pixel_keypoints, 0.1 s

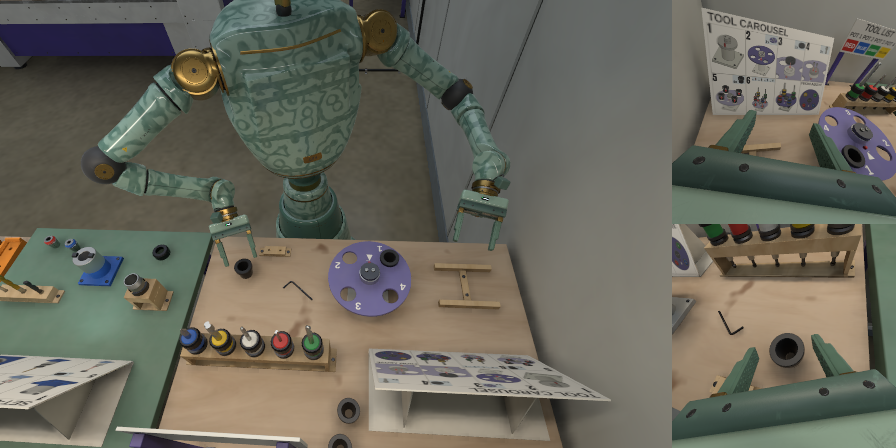R -287 102 1051, 29 96 7, -94 29 -18, 74. L 345 43 877, -29 94 -18, -95 -25 21, 75. Base. Camera 971, -3 -59 -81

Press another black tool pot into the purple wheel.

R393499503420549504390564504 L646458500 B500500500
